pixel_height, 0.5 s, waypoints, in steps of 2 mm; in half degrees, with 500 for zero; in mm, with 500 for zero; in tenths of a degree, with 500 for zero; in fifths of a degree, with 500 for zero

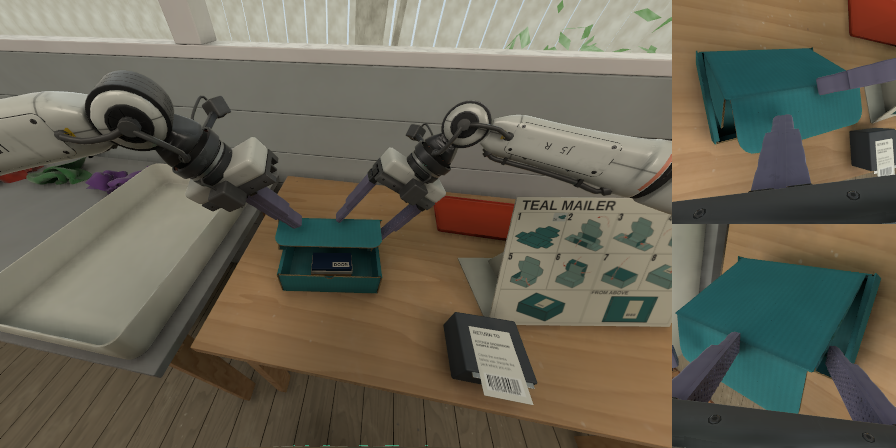R 58 357 343, -54 84 1, 84 54 -1, 100. L -80 303 304, 48 84 24, 87 -48 -7, 0. Base. Head 0 46. Camera 1347, 0 72 70, 100 0 0

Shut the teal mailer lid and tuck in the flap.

R361224494500500500499 L330230519513507500500 B500500500 E499500
